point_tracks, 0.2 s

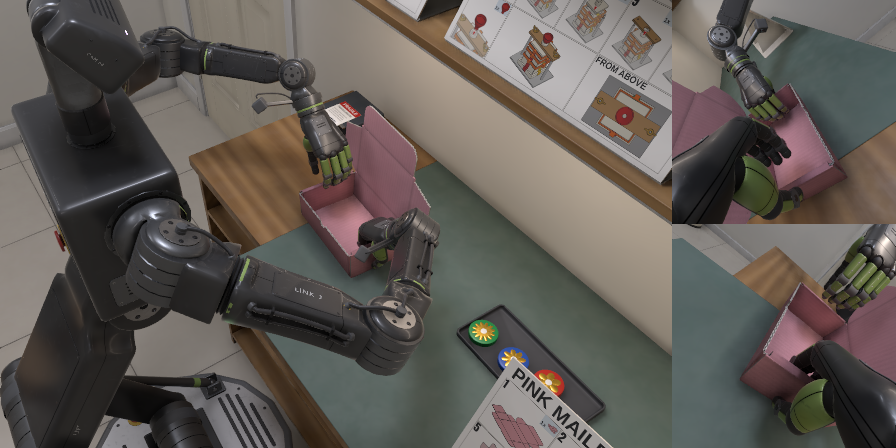R 75 76 1422, -2 66 75, -50 -66 56, 6, tips 15 37 122, 21 57 124, 5 58 123, -12 59 120, -28 59 109. L -29 -103 1485, 5 72 69, -53 -57 63, 37, tips 15 -19 124, 21 -71 125, 4 -69 125, -13 -75 122, -29 -79 110. Base. Camera 1893, -1 -70 -72
0: (375.2, 221.7, 1.331)
1: (374.8, 264.2, 1.415)
2: (368.2, 255.6, 1.429)
3: (0.015, 0.037, 0.122)
4: (0.021, 0.057, 0.124)
5: (0.005, 0.058, 0.123)
6: (-0.012, 0.059, 0.120)
7: (-0.028, 0.059, 0.109)
10: (317.9, 130.0, 1.402)
11: (314.7, 168.4, 1.503)
12: (328.2, 182.2, 1.467)
13: (0.015, -0.019, 0.124)
14: (0.021, -0.071, 0.125)
15: (0.004, -0.069, 0.125)
16: (-0.013, -0.075, 0.122)
17: (-0.029, -0.079, 0.110)
base: (0.000, 0.000, 0.000)

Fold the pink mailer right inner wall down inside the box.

0: (374.7, 223.7, 1.337)
1: (373.5, 265.1, 1.421)
2: (368.3, 258.3, 1.433)
3: (0.017, 0.056, 0.115)
4: (0.020, 0.044, 0.119)
5: (0.005, 0.054, 0.121)
6: (-0.012, 0.057, 0.120)
7: (-0.027, 0.058, 0.109)
10: (315.7, 128.9, 1.380)
11: (303.8, 162.3, 1.497)
12: (337.4, 187.8, 1.430)
13: (0.015, 0.013, 0.122)
14: (0.021, -0.106, 0.124)
15: (0.004, -0.101, 0.126)
16: (-0.013, -0.100, 0.123)
17: (-0.029, -0.101, 0.104)
